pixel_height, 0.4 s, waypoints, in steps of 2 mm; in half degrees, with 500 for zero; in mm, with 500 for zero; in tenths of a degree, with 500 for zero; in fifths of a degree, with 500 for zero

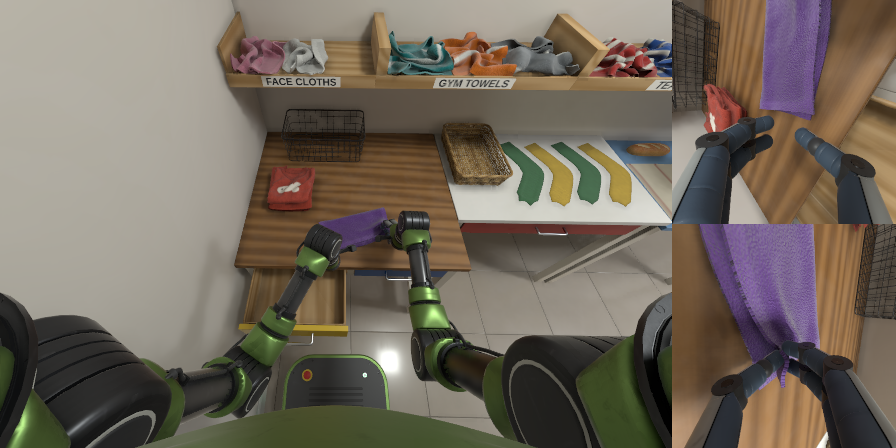R 192 833 511, -19 69 69, -13 -72 68, 0, tips 0 -8 147, 12 6 147, -12 7 148. L -28 772 409, -5 73 68, 19 68 -71, 23, tips 0 21 145, 12 -19 146, -12 -19 146. Base. Head 0 57. Camera 1639, 0 84 54, 100 0 0

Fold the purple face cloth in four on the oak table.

R386227408500497500500t500533478i500473485m500471484 L327244434500501500499t500501500i500499500m500500500 B501500500 E500500
